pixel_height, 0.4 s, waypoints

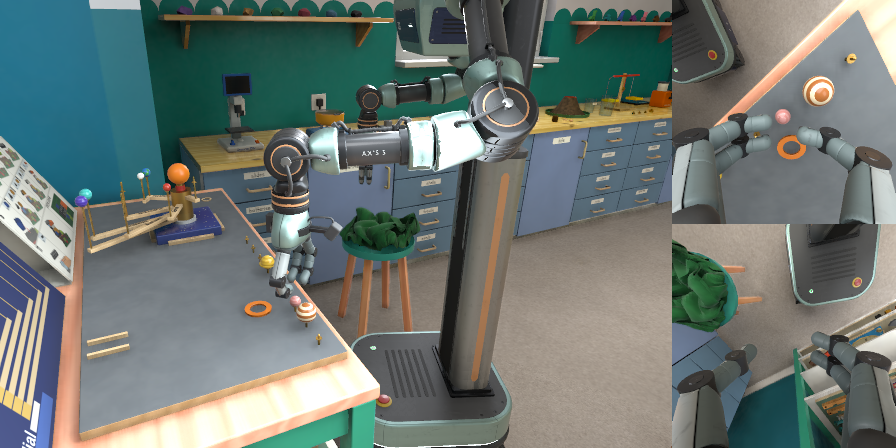R 95 430 1406, 0 100 3, -7 3 -100, 60, tips 0 -39 146, 12 38 146, -12 38 146. L -70 415 695, 0 100 0, -32 0 -95, 24, tips 0 21 129, 12 -20 131, -12 -20 130. Base. Camera 477, 0 39 92, 100 -1 0

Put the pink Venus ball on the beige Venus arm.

R364174047500500500501t500500500i500501500m500501500 L293303031500500500499t500500500i500500500m500500500 B500500500
